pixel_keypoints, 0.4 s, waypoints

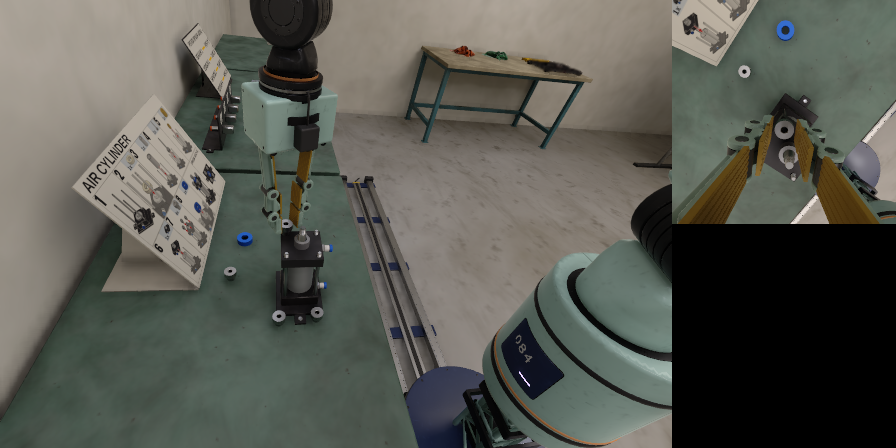R -96 -14 611, -13 76 64, 80 -30 51, 32. Camera 1433, 12 -76 -64

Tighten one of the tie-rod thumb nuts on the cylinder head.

R451406500444500490455476511
